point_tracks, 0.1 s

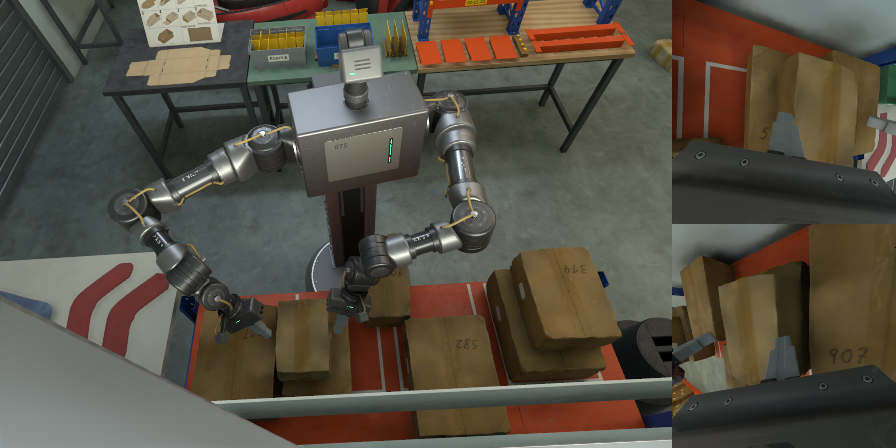R -194 303 1107, 57 62 53, -82 46 34, 0. L 6 289 1101, -29 82 50, -96 -24 -16, 0. Base. Camera 1318, -6 -54 -84
0: (235.0, 310.2, 1.043)
1: (268.1, 330.7, 1.104)
2: (262.6, 333.3, 1.111)
10: (350.7, 295.7, 1.042)
11: (333.7, 326.5, 1.100)
12: (340.6, 328.0, 1.103)
base: (0.000, 0.000, 0.000)

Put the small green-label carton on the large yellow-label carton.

0: (239.0, 314.1, 1.069)
1: (271.1, 334.1, 1.129)
2: (265.7, 336.6, 1.136)
10: (349.7, 300.0, 1.067)
11: (333.0, 329.8, 1.125)
12: (339.9, 331.2, 1.128)
